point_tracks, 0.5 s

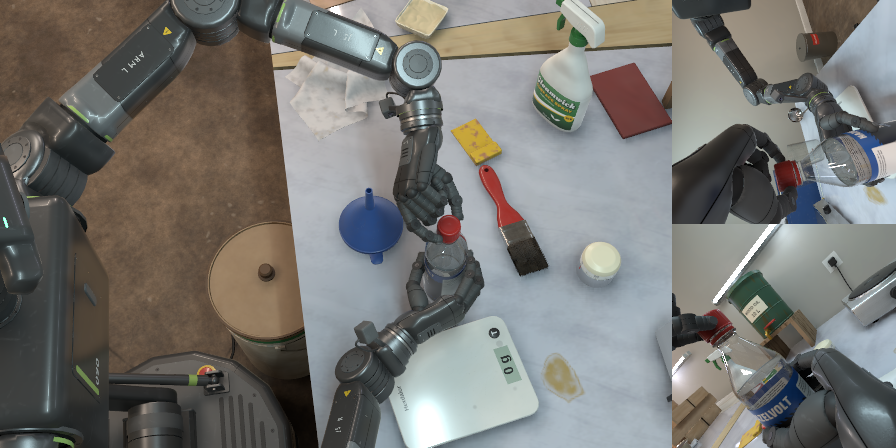R 169 56 1220, 15 -84 52, 96 0 -27, 56, tips 15 15 124, 22 87 125, 5 85 125, -12 82 122, -28 83 109. L 164 -3 1112, 66 73 19, 67 -68 31, 14, tips 15 -33 121, 15 -79 123, 6 -44 67, -10 -41 59, -22 -40 54. Camera 1231, -7 -46 -89
0: (436.2, 328.3, 1.158)
1: (418.2, 258.5, 1.231)
2: (466.5, 259.0, 1.210)
3: (0.015, 0.015, 0.124)
4: (0.022, 0.087, 0.125)
5: (0.005, 0.085, 0.125)
6: (-0.012, 0.082, 0.122)
7: (-0.028, 0.083, 0.109)
10: (395.3, 158.5, 1.089)
11: (456.5, 212.9, 1.117)
12: (441.8, 228.9, 1.106)
13: (0.015, -0.033, 0.121)
14: (0.015, -0.079, 0.123)
15: (0.006, -0.044, 0.067)
16: (-0.010, -0.041, 0.059)
17: (-0.022, -0.040, 0.054)

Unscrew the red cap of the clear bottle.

0: (436.2, 328.7, 1.158)
1: (422.7, 259.1, 1.229)
2: (461.7, 259.5, 1.213)
3: (0.021, 0.075, 0.093)
4: (0.020, 0.049, 0.118)
5: (0.005, 0.063, 0.120)
6: (-0.012, 0.072, 0.120)
10: (392.9, 162.2, 1.089)
11: (451.2, 219.7, 1.115)
12: (442.5, 229.2, 1.109)
13: (0.022, -0.076, 0.097)
14: (0.023, -0.026, 0.101)
15: (0.006, -0.045, 0.069)
16: (-0.011, -0.041, 0.062)
17: (-0.021, -0.040, 0.055)
